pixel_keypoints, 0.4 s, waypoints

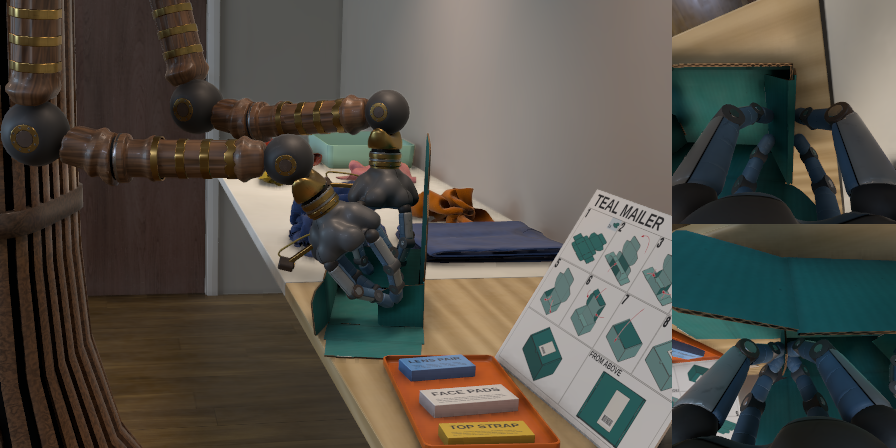R 89 118 1735, 59 78 20, 58 -58 57, 2, tips 0 -10 177, 12 2 178, 1 12 178, -11 0 177. L 83 73 1956, -4 99 14, -65 -13 75, 43, tips 0 31 179, 32 -2 180, 2 -31 179, -31 2 179. Base. Camera 1323, 3 -98 -20

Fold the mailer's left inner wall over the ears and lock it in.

R510525501548615502555605501t500513492i480498488m500479487r518501489 L545469501532559502553567504t500500499i497508497m494502498r500496499 B500500500
